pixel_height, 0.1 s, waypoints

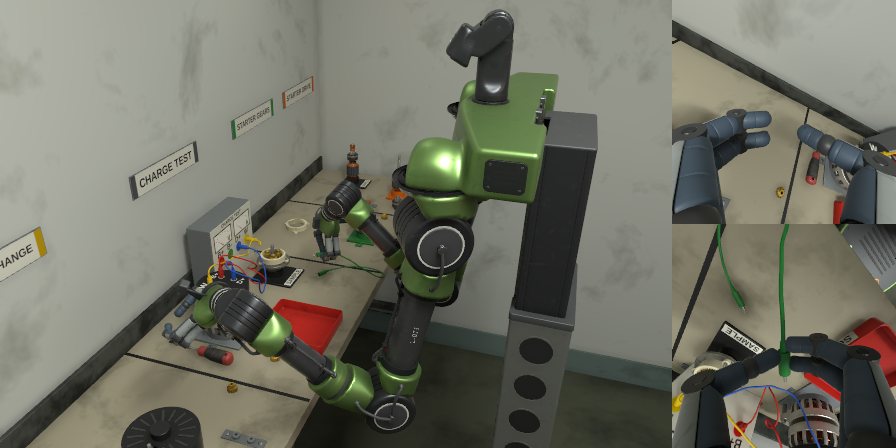R -48 842 1486, -13 99 4, 43 9 -90, 5, tips 0 -12 127, 12 10 130, -12 11 130. L -346 708 981, -81 54 23, 8 -29 95, 25, tips 0 22 129, 12 -21 130, -12 -21 130. Base. Camera 964, -1 44 90, 100 2 0

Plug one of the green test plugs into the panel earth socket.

R319251153499500499495t500508495i500494497m500492496 L171322257500500499501t500500500i500500500m500500500 B500500500
